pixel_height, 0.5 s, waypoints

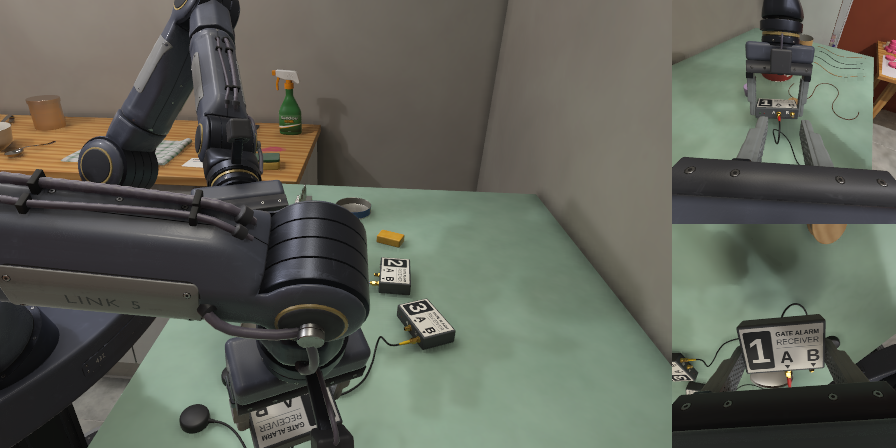R -43 362 315, -14 92 36, -92 1 -38, 84. L -89 280 418, 28 41 -87, -95 0 -31, 36. Camera 467, 0 46 89, 100 -1 0

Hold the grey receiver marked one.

R280401107502509503488 L266349127501501500500
